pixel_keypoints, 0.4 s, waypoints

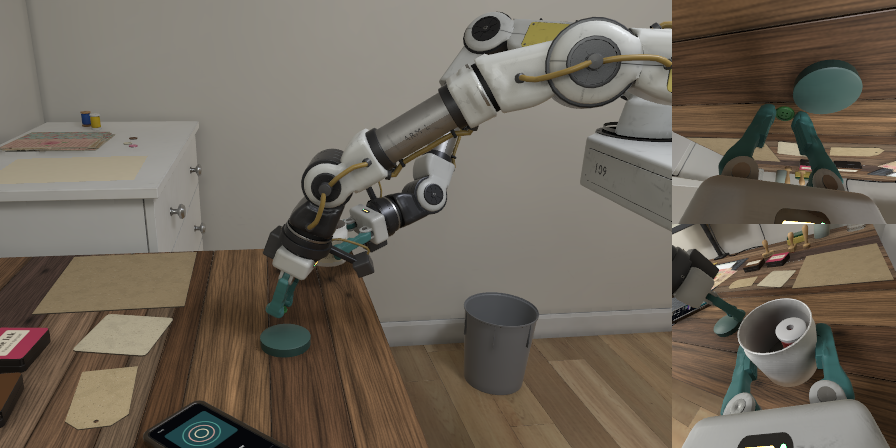R -11 30 934, -85 40 -36, -49 -30 82, 61. L -76 106 796, -36 84 40, -28 32 -91, 19. Camera 409, 1 -94 -33

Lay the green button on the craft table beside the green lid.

R552483500504538504482516496 L477509573441613576451598568
